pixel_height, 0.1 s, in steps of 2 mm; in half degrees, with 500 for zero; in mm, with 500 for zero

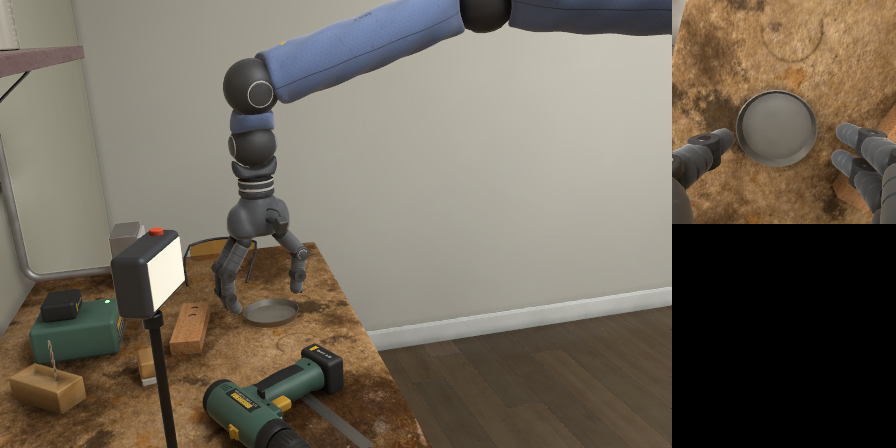R -148 443 1008, -1 100 -1, -84 -1 -54, 104, tips 0 -63 177, 15 63 179, -15 63 179. Camera 1393, -1 31 95, 100 5 0

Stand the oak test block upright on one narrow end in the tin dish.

R250278490502508500483t500508500i500489500m500489500
